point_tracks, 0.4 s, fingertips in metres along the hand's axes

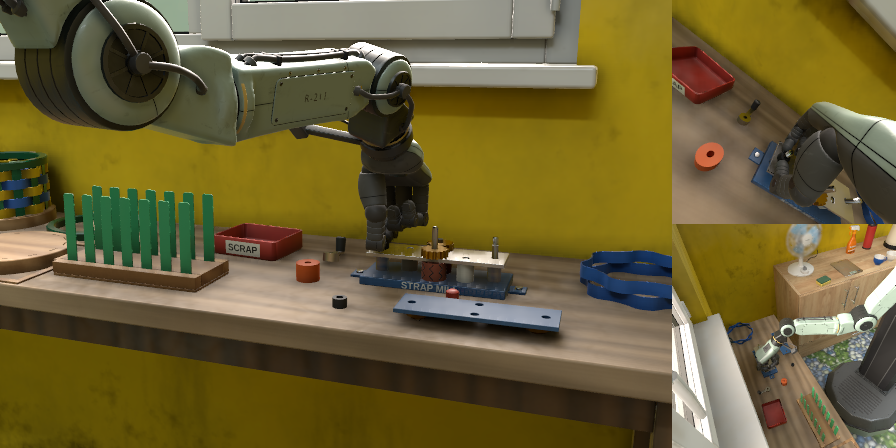R 67 33 1004, 0 97 23, 35 -22 91, 7, tips 22 34 129, 24 69 131, 8 52 89, -13 48 79. Camera 304, 0 -97 -23
0: (385.7, 159.4, 0.976)
1: (381.7, 250.0, 0.991)
2: (387.5, 245.0, 1.016)
3 thumb: (0.022, 0.034, 0.129)
4 index: (0.024, 0.069, 0.131)
5 middle: (0.008, 0.052, 0.089)
6 ring: (-0.013, 0.048, 0.079)

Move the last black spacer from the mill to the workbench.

0: (385.8, 151.0, 0.973)
1: (382.6, 241.3, 0.991)
2: (386.8, 237.8, 1.010)
3 thumb: (0.023, 0.040, 0.127)
4 index: (0.025, 0.064, 0.128)
5 middle: (0.008, 0.052, 0.082)
6 ring: (-0.013, 0.048, 0.074)
